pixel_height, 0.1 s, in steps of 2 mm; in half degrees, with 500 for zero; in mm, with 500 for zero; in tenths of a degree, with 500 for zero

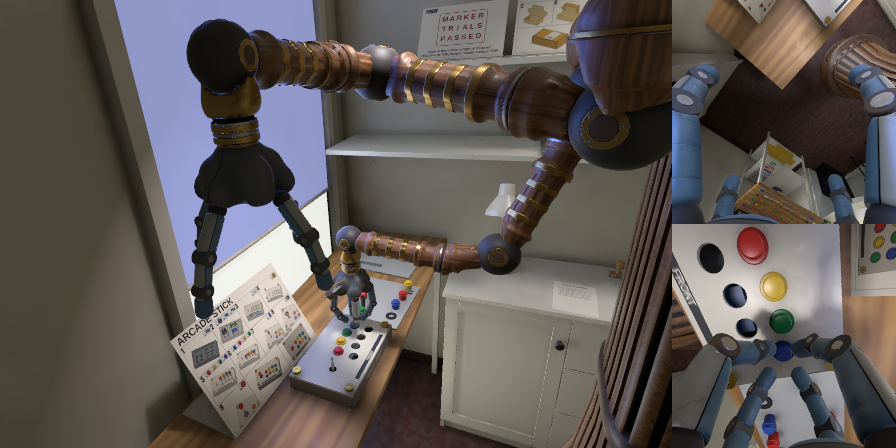R 3 787 1061, 0 100 0, -11 0 99, 34, tips 0 -27 179, 27 0 179, 0 27 179, -27 0 179. L -133 273 505, 0 100 0, 47 0 88, 195, tips 0 110 179, 110 0 179, 0 -110 179, -110 0 179. Base. Camera 1722, -3 39 92, 100 7 0

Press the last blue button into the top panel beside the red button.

R359308475500500500503t500499500i500500500m500502500r500500500 L258264725500500500500 B500500500
